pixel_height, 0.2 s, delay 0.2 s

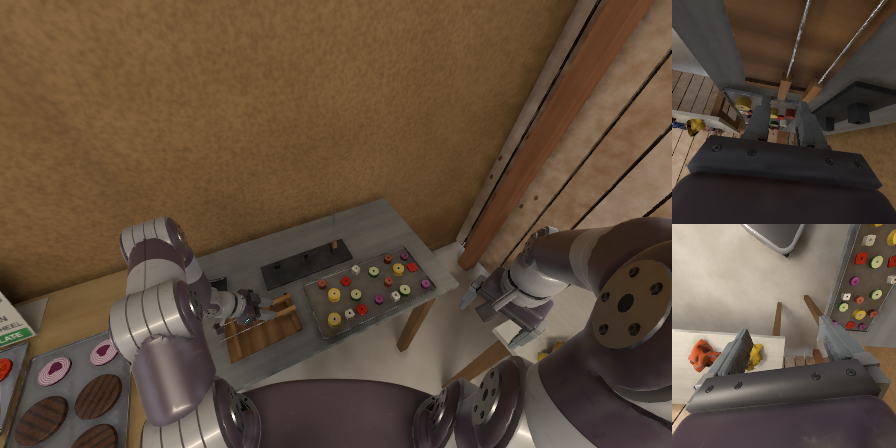R 309 525 224, 1 100 0, -64 0 77, 94. L -214 828 391, 57 78 28, -45 1 89, 36. Base. Camera 910, 0 73 68, 100 0 0

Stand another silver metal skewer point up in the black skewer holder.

R489320385500500500500 L270308078 B500500500
